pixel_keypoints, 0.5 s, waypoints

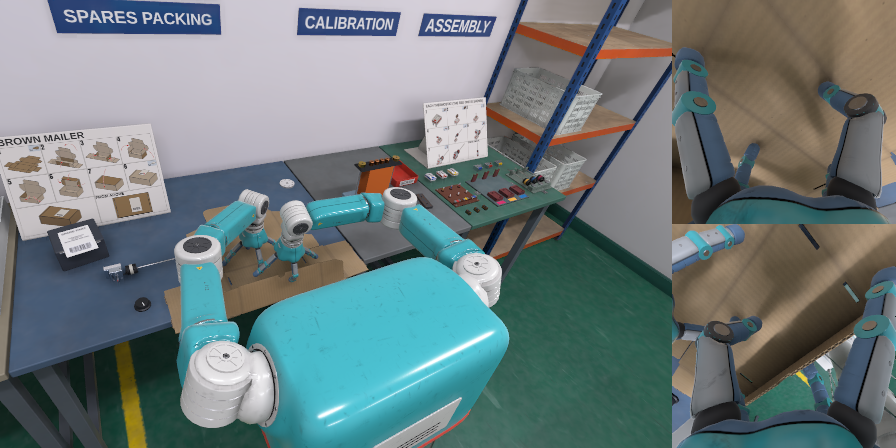R -147 126 1110, -22 65 72, 45 73 -52, 67, tips 0 -40 123, 96 0 109, 0 41 124, -92 0 113. L -260 107 1201, -14 77 63, -48 -61 64, 94, tips 0 54 123, 92 0 112, 0 -53 122, -92 0 112. Base. Camera 1663, 14 -77 -63

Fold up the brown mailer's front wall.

R454527504444545503453576512t500500500i500500501m500487498r496500496 L417511505411536505424571506t500500501i501500499m500500501r499500499 B500500500
